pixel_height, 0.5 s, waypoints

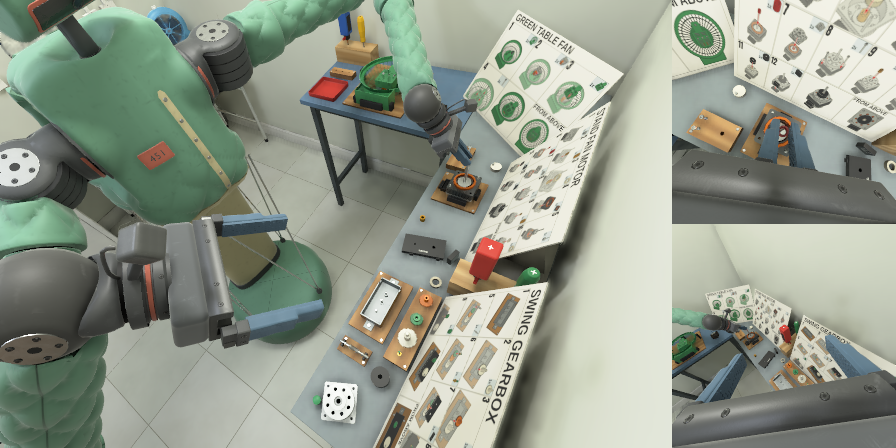R -105 299 162, 81 48 34, 39 0 -92, 110. L 237 673 636, 57 80 -19, -32 1 -95, 14. Camera 824, -15 81 56, 98 18 0

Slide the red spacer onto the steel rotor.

R291261524500500500500 L468158148500500500495
